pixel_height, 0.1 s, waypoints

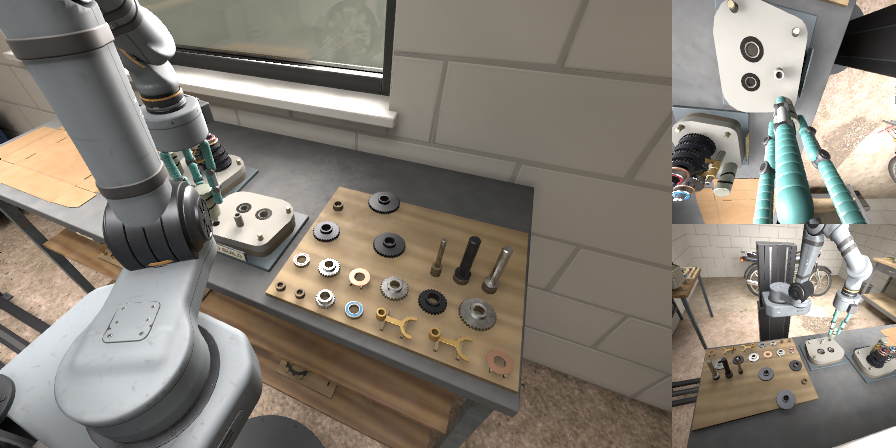R -293 432 528, 0 100 -1, 47 -1 -89, 36. Base. Camera 557, -3 70 71, 100 4 0

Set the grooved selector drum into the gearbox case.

R205201115500499500491 B500500500
